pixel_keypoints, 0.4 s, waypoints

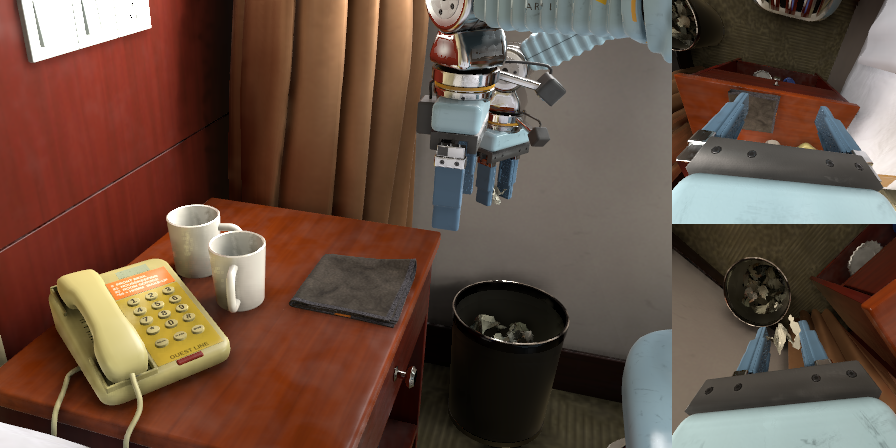R 278 -53 1155, -1 90 44, -80 25 -54, 42. L 134 -28 751, -1 90 44, -32 42 -85, 94. Camera 1007, 1 -90 -44

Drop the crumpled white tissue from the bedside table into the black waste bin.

R685432582687514576667526581 L625308500607493500624435500
